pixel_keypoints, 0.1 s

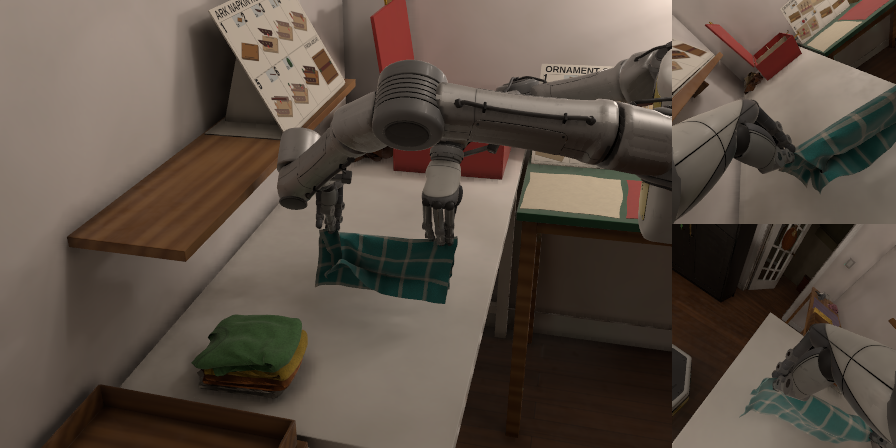R 214 27 1499, 3 90 42, -33 41 -85, 0, tips 17 39 135, 25 51 135, 9 55 137, -11 51 131. L -9 2 1566, 5 88 47, -29 47 -84, 0, tips 18 -45 134, 25 -55 135, 8 -54 137, -11 -51 132. Base. Camera 888, -4 -89 -45

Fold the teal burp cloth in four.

R610427495609509496606517493t506544477i493478488m496484491r500499500 L491414493492498494495492494t505460477i495522489m496515492r500499500 B500500500
